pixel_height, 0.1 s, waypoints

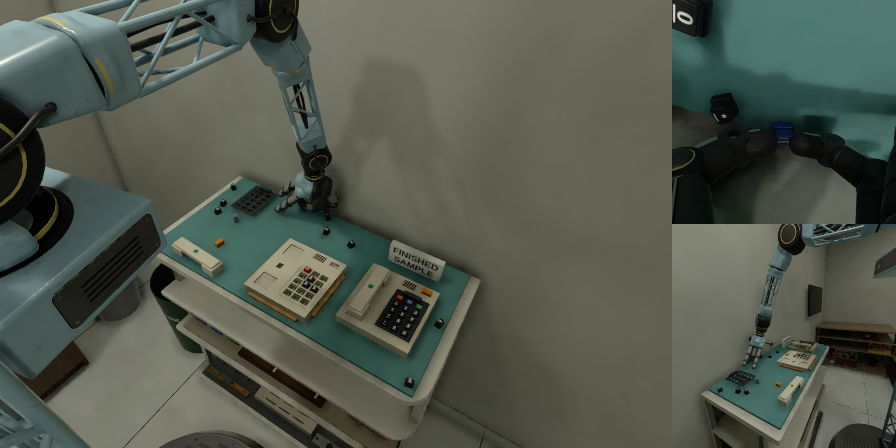R -47 866 1023, -2 96 28, -99 -6 14, 10, tips 0 -18 158, 30 115 165, 0 15 160, -30 117 163. Base. Camera 896, 2 68 74, 100 -3 0

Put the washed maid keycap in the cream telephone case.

R313207030501501500490t500502499i500505495m500498498r500499501 B500500500
